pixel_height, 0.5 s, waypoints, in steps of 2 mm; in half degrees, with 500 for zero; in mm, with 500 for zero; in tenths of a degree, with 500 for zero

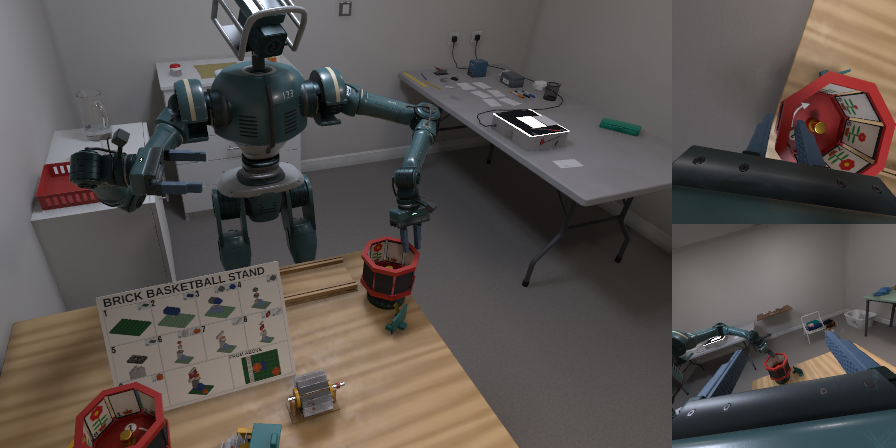R -266 475 856, 99 7 16, 15 5 -99, 110. L 254 860 1125, 14 94 -33, -89 -3 -45, 32. Base. Camera 1789, 2 57 82, 100 -3 0

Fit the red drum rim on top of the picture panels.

R197170657 L409232490500500500528 B500500500
